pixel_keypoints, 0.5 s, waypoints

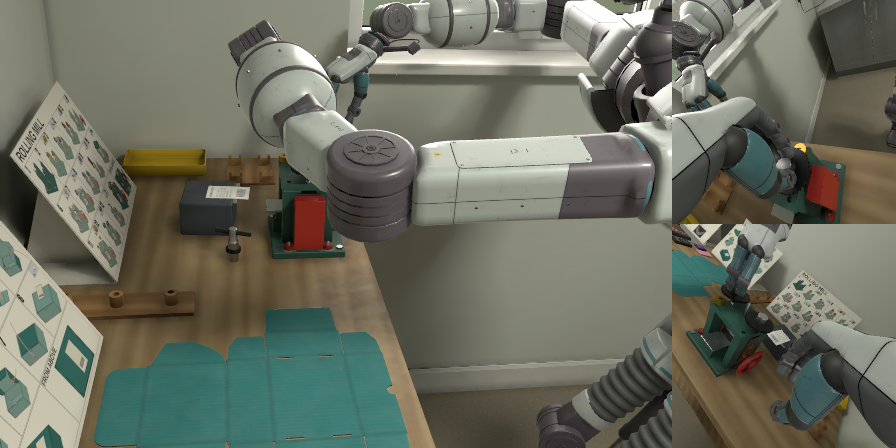R 6 -244 1667, -17 91 39, -82 9 -56, 37, tips 21 29 153, 33 87 154, 9 86 154. L -51 -134 1428, -5 88 47, -67 32 -67, 16, tips 22 -39 153, 33 -74 154, 9 -77 154. Base. Camera 758, 5 -88 -47

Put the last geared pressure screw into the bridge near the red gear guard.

R511263500t500500500i500500500m500500500 L476306499467398497482390500t500501500i500499500m500499500 B500500500
